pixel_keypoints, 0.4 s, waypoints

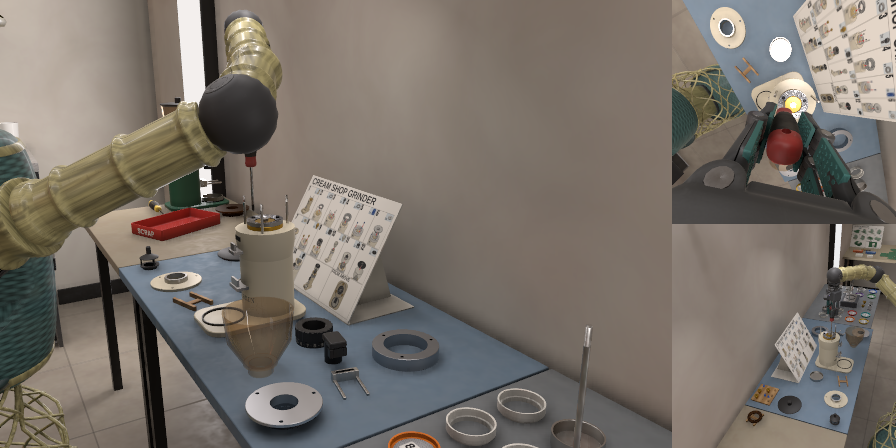R -194 -191 1360, 2 97 26, 99 2 -15, 30. Base. Camera 594, -1 -96 -27

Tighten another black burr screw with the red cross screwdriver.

R410301503410383502418383504 B500500500
